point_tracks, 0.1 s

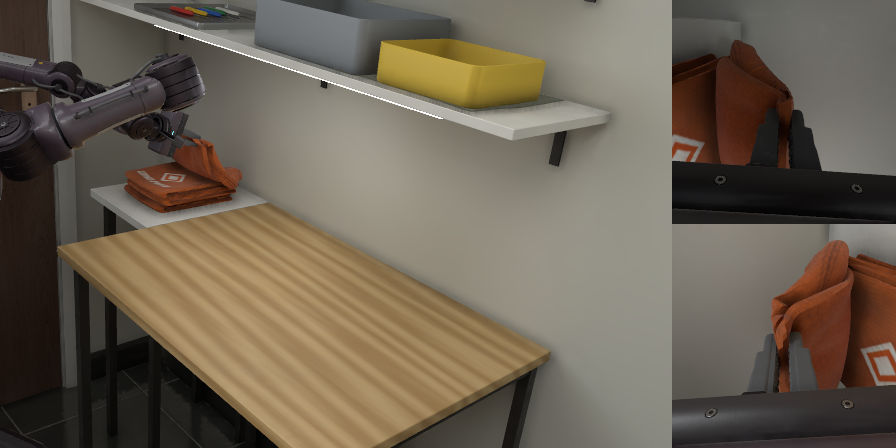R -357 -211 1876, 47 11 87, -38 92 9, 8. L -465 -266 1982, 64 19 74, 38 -92 -9, 8. Base. Camera 722, 10 -92 -37
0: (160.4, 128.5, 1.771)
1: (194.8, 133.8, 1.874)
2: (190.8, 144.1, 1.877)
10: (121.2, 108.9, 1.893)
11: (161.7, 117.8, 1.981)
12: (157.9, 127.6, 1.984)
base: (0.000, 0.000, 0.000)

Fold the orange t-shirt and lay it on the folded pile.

0: (156.9, 132.4, 1.768)
1: (191.0, 139.3, 1.872)
2: (187.1, 148.5, 1.874)
10: (117.8, 112.5, 1.891)
11: (158.2, 122.5, 1.979)
12: (154.2, 132.1, 1.981)
